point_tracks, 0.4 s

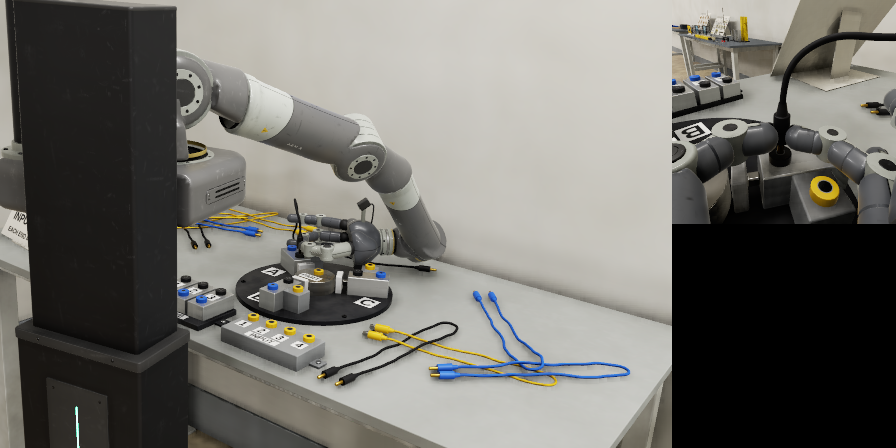R -78 43 1730, -99 2 -16, -16 -30 94, 5, tips 0 -17 158, 30 94 177, 0 11 161, -30 93 177. Base. Camera 636, 6 -95 -30
0: (353.4, 241.7, 1.750)
1: (299.9, 244.6, 1.719)
2: (298.6, 240.9, 1.742)
3: (0.000, -0.017, 0.158)
4: (0.030, 0.094, 0.177)
5: (0.000, 0.011, 0.161)
6: (-0.030, 0.093, 0.177)
base: (0.000, 0.000, 0.000)

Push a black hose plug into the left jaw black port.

0: (354.1, 244.7, 1.753)
1: (300.6, 247.3, 1.724)
2: (299.5, 244.4, 1.743)
3: (0.000, -0.004, 0.150)
5: (0.000, -0.010, 0.147)
6: (-0.030, 0.094, 0.176)
